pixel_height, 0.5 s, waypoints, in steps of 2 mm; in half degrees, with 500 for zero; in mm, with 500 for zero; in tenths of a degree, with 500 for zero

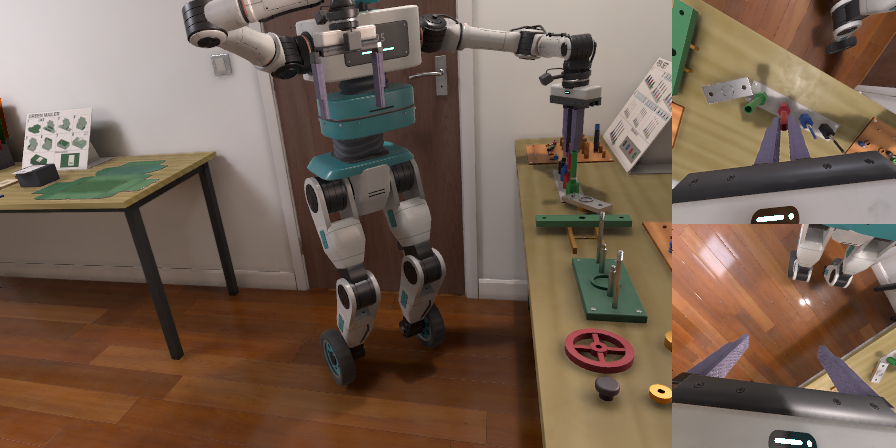R 14 188 1109, 0 100 0, 91 0 42, 128. L 591 404 1297, 0 100 0, -32 0 95, 14. Base. Camera 1264, -5 39 92, 99 13 0

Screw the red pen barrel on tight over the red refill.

L571147430500626500497 B500500500
